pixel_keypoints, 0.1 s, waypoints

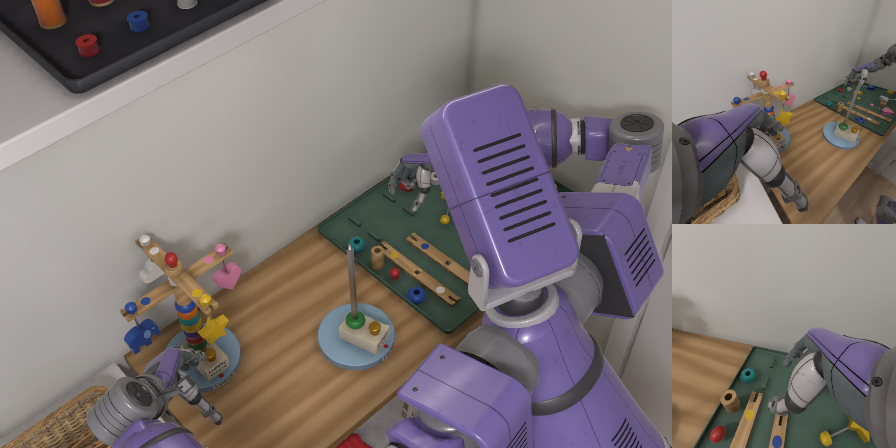R 145 -55 1716, -30 83 47, -60 -55 59, 35, tips 15 13 124, 15 81 125, 6 44 74, -10 40 66. L -203 255 1262, 52 45 73, 35 66 -66, 96, tips 15 12 123, 21 -106 124, 4 -106 125, -13 -107 122. Base. Camera 1344, -6 -69 -72

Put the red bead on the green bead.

R597372536581451536567426540t500499500i499500500m500499499r500500499 L318704499379786500362698500 B500500500
